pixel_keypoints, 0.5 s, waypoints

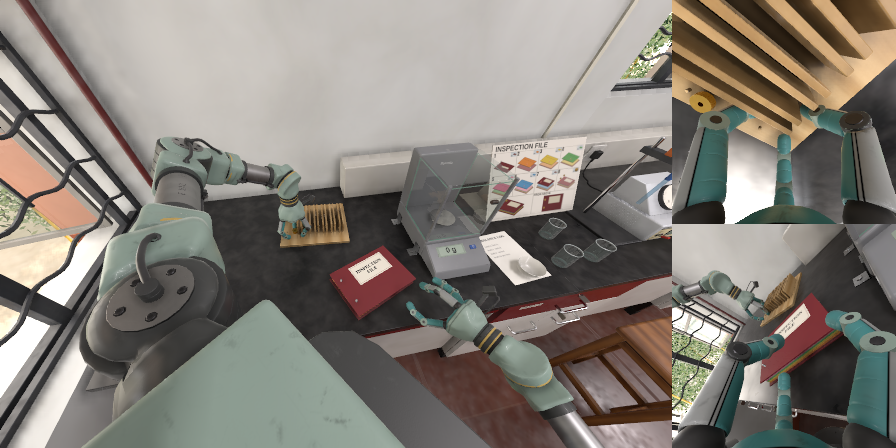R 238 173 601, -57 -47 68, 25 69 68, 69, tips 0 -8 147, 53 28 147, -51 30 147. L -155 30 855, 0 70 71, 95 23 -22, 45, tips 0 30 147, 27 -15 147, -26 -15 147. Base. Head 43 45. Camera 1528, 0 -70 -71

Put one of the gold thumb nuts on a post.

R630646500t500500500i500500500m500500500 L454478490462515495455512486t500489498i488507496m512507496 B500500500
